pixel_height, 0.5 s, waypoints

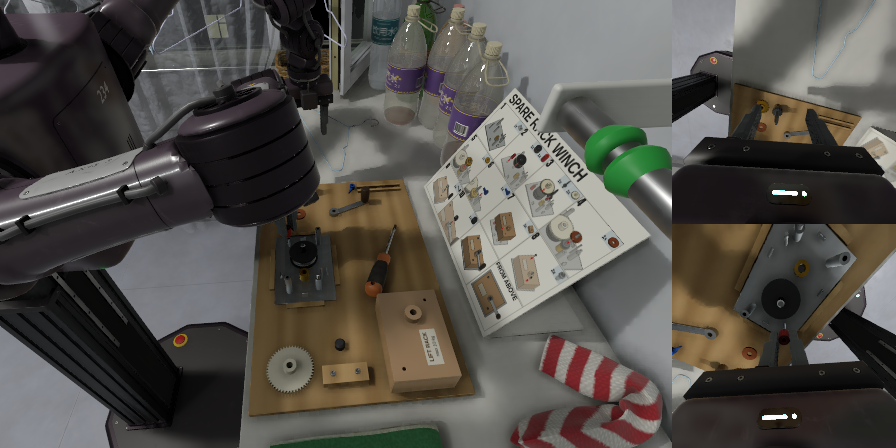R -99 548 518, 0 100 1, -71 0 -70, 15. L -65 470 753, 0 100 0, 96 0 27, 64. Base. Camera 626, 0 72 69, 100 0 0

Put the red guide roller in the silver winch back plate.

R287229070500500500485 L307130156500500500500 B500500500
